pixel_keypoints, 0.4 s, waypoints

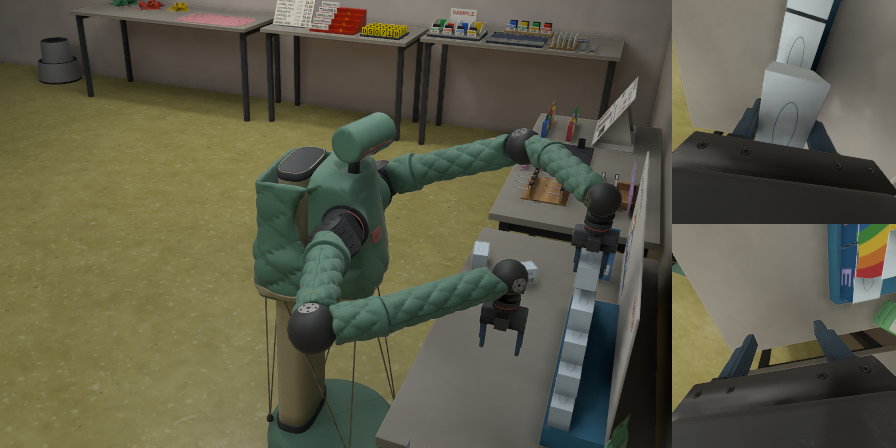R 422 315 1780, -1 89 45, 92 19 -35, 79. L 680 123 1858, -1 89 46, 92 19 -34, 54. Base. Camera 1334, 1 -89 -46

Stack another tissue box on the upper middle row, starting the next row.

R667622500642673500681687500 L758510501763573502737564501 B500500500
